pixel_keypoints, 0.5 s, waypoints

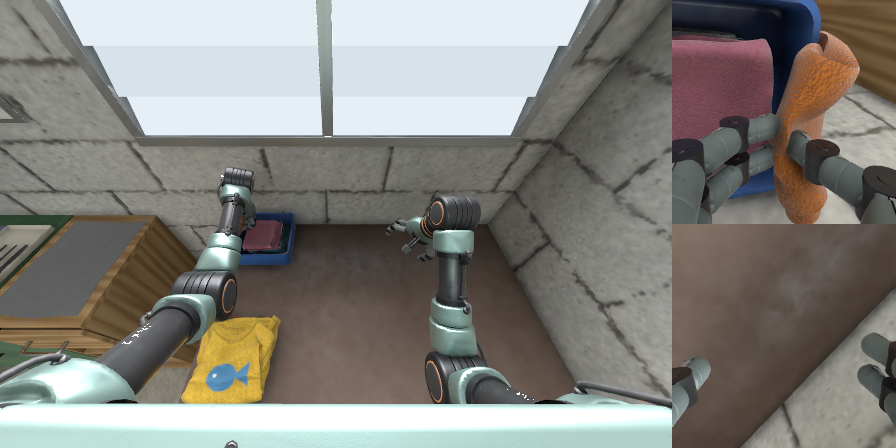R 208 58 663, -10 34 94, -69 -70 18, 99, tips 0 -58 146, 12 58 146, -12 58 147. L -341 1 808, -31 51 80, -95 -18 -25, 3, tips 0 9 143, 12 -10 145, -12 -11 146. Base. Head 0 50. Camera 768, 0 -64 -77

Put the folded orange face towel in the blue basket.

R588509500585552499553506501t500500500i500500501m500500500 L427476522424504521428505518t500475485i500521490m500522489 B500500500 E500500
